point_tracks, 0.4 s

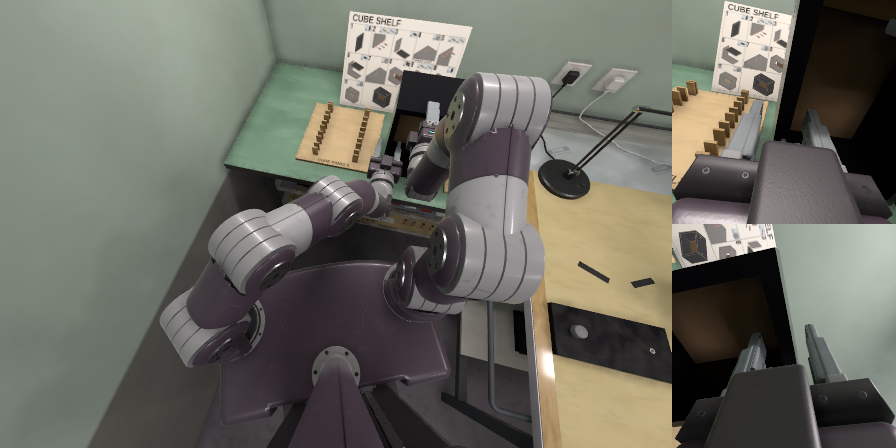R 246 -284 654, 23 -89 40, 0 -41 -91, 48. L 166 -247 781, 23 -89 40, 97 21 -9, 48. Base. Camera 1547, 0 -41 -91
0: (424.4, 150.1, 0.605)
1: (423.9, 125.2, 0.685)
2: (432.9, 104.1, 0.622)
10: (382.1, 175.6, 0.733)
11: (398.6, 146.5, 0.778)
12: (377.1, 142.6, 0.784)
base: (0.000, 0.000, 0.000)

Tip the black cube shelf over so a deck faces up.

0: (426.4, 133.6, 0.624)
1: (425.7, 111.3, 0.704)
2: (434.6, 89.5, 0.642)
10: (384.6, 160.5, 0.752)
11: (400.9, 133.4, 0.797)
12: (379.8, 129.6, 0.804)
